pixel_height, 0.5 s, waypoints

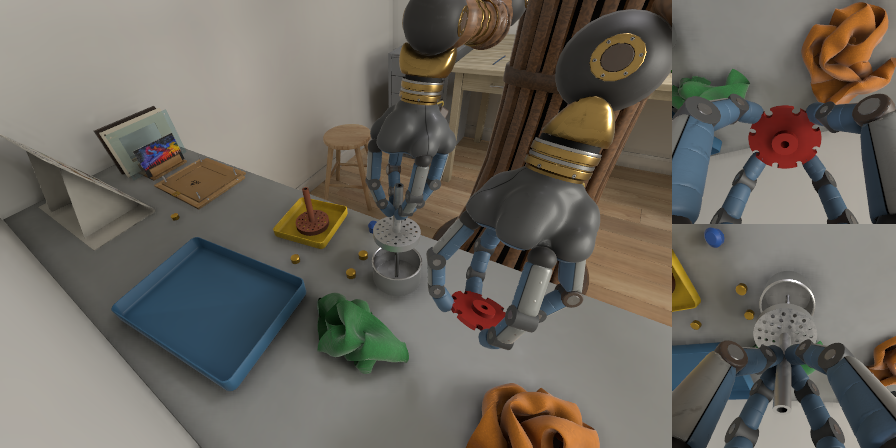R 68 369 453, -18 97 -17, 16 -15 -98, 9, tips 0 -15 179, 15 0 179, 1 14 178, -14 0 179. L 142 368 236, -32 91 -27, 94 26 -24, 69, tips 0 46 179, 44 1 179, 0 -43 178, -45 0 178. Camera 564, -8 66 75, 99 12 0

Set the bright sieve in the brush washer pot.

R397232132501500500491t500518489i473498483m499477485r526500483 L481308195500500500485t500492497i490500497m499514495r510500497
